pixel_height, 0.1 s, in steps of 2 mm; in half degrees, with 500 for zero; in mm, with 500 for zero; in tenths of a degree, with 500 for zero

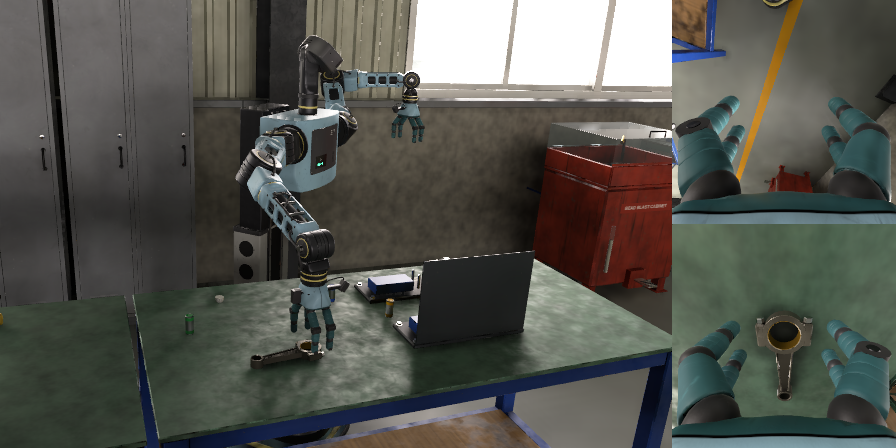R -23 697 1323, 0 100 0, 49 0 -87, 90, tips 19 -53 131, 19 53 132, -19 53 132, -19 -53 131. L 301 428 2502, 0 100 0, -66 0 75, 92, tips 18 54 131, 19 -55 131, -19 -54 131, -19 54 131. Base. Camera 1594, 2 31 95, 100 -5 0

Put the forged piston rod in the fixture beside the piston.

R310335448499500500501t500500500i500501500m500501500r500499500 L406136583t500500500i500500500m500499500r500500500 B500500500
